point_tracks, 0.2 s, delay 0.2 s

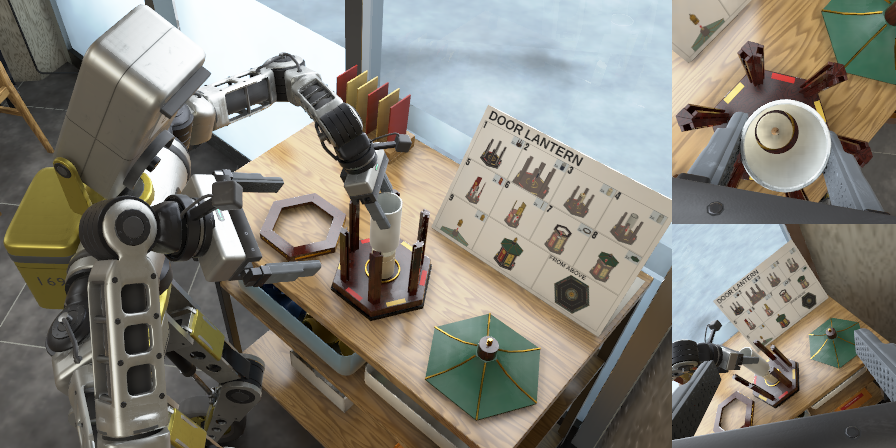R -55 2 792, 76 -2 65, 39 82 -43, 110. L 96 -26 1268, 42 68 59, -25 72 -65, 58. Base. Camera 1133, -1 -67 -74
0: (198.1, 226.5, 0.713)
1: (269.4, 180.9, 0.820)
2: (309.0, 270.9, 0.764)
10: (360.5, 162.3, 1.197)
11: (381.7, 224.0, 1.243)
12: (389.9, 194.9, 1.294)
base: (0.000, 0.000, 0.000)

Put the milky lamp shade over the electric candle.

0: (198.0, 226.4, 0.713)
1: (269.3, 180.9, 0.820)
2: (309.0, 270.8, 0.764)
10: (360.3, 167.2, 1.207)
11: (381.7, 226.9, 1.255)
12: (389.1, 200.4, 1.301)
